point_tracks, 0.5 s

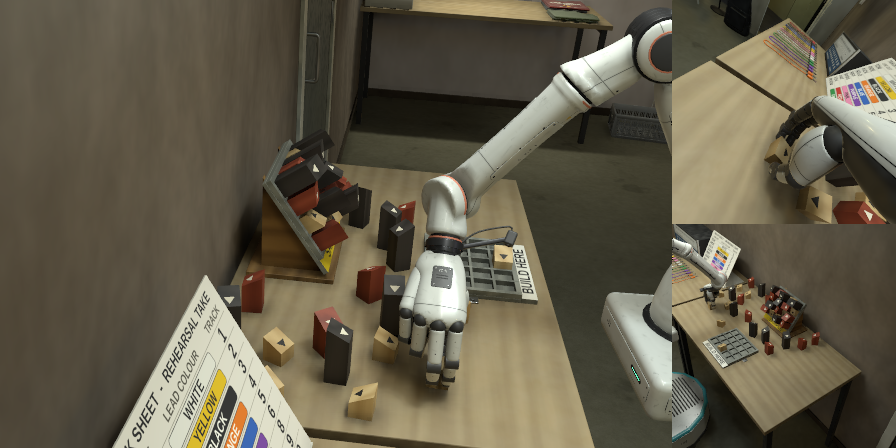R 182 245 1298, -6 90 43, -19 41 -89, 42, tips 22 34 177, 34 97 178, 9 97 178, -14 57 94, -30 55 84. Base. Camera 814, 6 -90 -44
0: (448.2, 305.1, 1.246)
1: (440.7, 353.9, 1.326)
2: (438.5, 374.7, 1.270)
3: (0.022, 0.034, 0.177)
4: (0.034, 0.097, 0.178)
5: (0.009, 0.097, 0.178)
6: (-0.014, 0.057, 0.094)
7: (-0.030, 0.055, 0.084)
base: (0.000, 0.000, 0.000)

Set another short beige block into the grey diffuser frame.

0: (448.5, 305.0, 1.246)
1: (440.5, 357.3, 1.316)
2: (439.1, 370.8, 1.280)
3: (0.023, 0.055, 0.172)
4: (0.033, 0.084, 0.175)
5: (0.008, 0.084, 0.175)
6: (-0.014, 0.057, 0.090)
7: (-0.030, 0.055, 0.081)
